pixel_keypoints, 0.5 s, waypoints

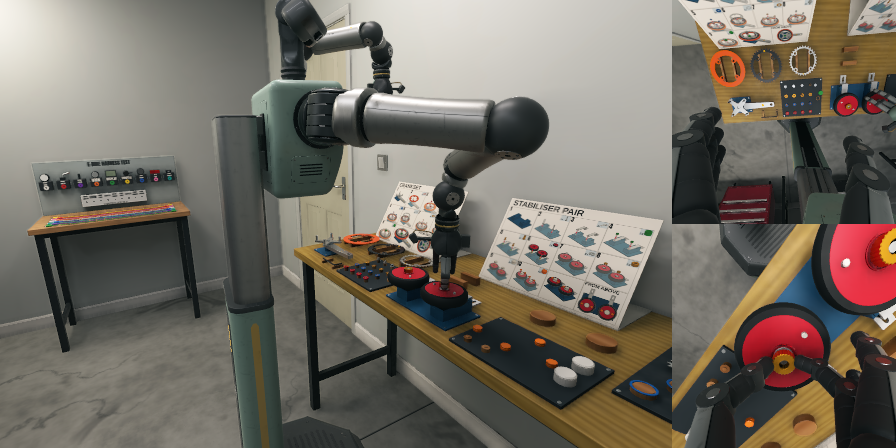R 290 152 969, 4 95 30, 26 -30 92, 20, tips 0 -20 144, 23 78 145, 0 18 146, -23 77 145. L 164 -366 1303, 3 97 24, 36 22 -91, 126, tips 0 76 145, 23 -74 147, 0 -74 147, -23 -74 147. Base. Camera 495, -3 -97 -24

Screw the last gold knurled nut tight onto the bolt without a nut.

R607520504600587510613580491t500499500i500501499m500501500r500500500 L544295500 B500500500
